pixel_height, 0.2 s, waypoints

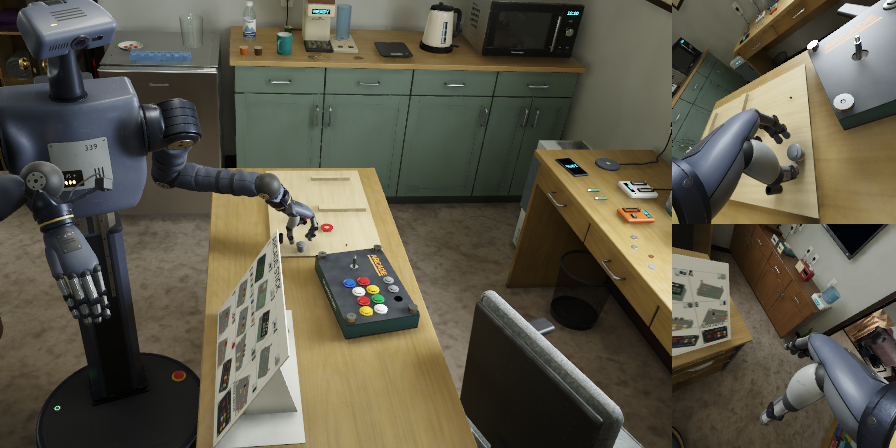R -400 778 884, 0 100 0, 63 0 -77, 96, tips 15 -12 123, 21 106 124, 4 106 125, -13 107 122, -28 104 102. L -33 1077 1531, -1 100 0, -86 -1 -51, 41, tips 15 -19 125, 24 -75 125, 6 -74 125, -10 -40 66, -22 -39 60. Base. Camera 1130, 4 55 83, 100 -7 0

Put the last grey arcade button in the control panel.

R089295352t500500500 L300238050500500500490t500494500i500505500m500505500r500500500l500500500 B500500500
